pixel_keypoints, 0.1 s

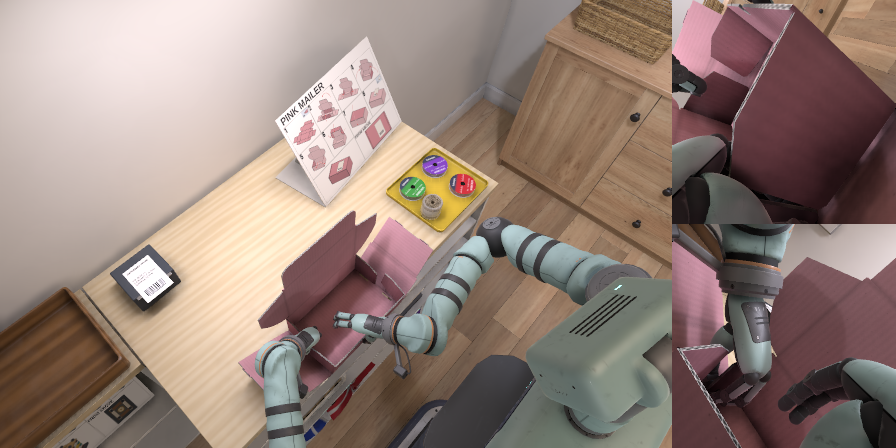R 35 249 1083, -33 37 87, -85 -51 -10, 65, tips 13 -1 104, 18 78 105, 4 77 105. L -73 291 1139, -18 37 91, -67 64 -38, 0, tips 13 -34 103, 17 -43 105, 4 -44 104. Base. Camera 1131, -2 -54 -84

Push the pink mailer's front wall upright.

R531639501526668501497643501t500502500i500500500m499499500 L477671505464685504472673507t505484493i499510495m500505498 B500500500
